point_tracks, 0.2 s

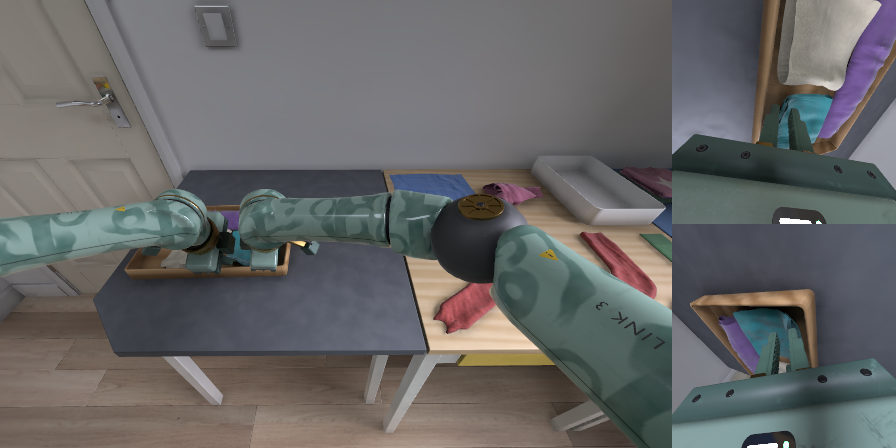R -158 65 606, -24 34 91, 2 94 -35, 14. L -243 72 606, 1 38 93, 0 -93 38, 14. Base. Head 0 42. Camera 502, 0 -74 -67
0: (264.6, 235.7, 0.497)
1: (264.8, 244.5, 0.612)
2: (263.7, 259.4, 0.600)
10: (201.4, 237.6, 0.495)
11: (227.4, 247.9, 0.612)
12: (225.2, 262.7, 0.599)
base: (0.000, 0.000, 0.000)
head: (-0.002, 0.733)

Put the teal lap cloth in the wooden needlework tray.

0: (264.7, 234.1, 0.491)
1: (264.9, 243.4, 0.606)
2: (263.8, 258.4, 0.594)
10: (199.3, 236.1, 0.487)
11: (226.0, 246.8, 0.605)
12: (223.7, 261.7, 0.592)
